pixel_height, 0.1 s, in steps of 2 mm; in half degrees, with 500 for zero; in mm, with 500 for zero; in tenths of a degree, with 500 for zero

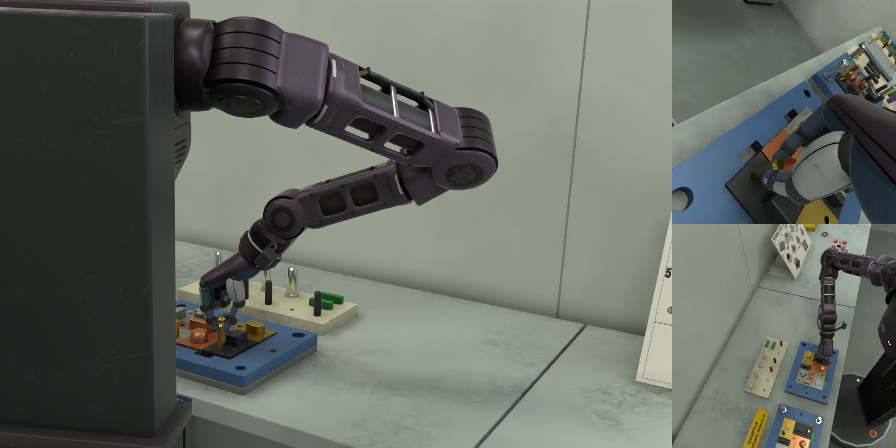R -153 478 1247, -1 100 0, -97 0 26, 2, tips 13 29 104, 13 49 105, 6 38 52, -8 36 47, -18 35 43. Base. Camera 1371, 1 25 97, 100 -3 0

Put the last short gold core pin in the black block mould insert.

R220327444500500500498t501508498i501492497m500500500r500500500l500500500 B500500500
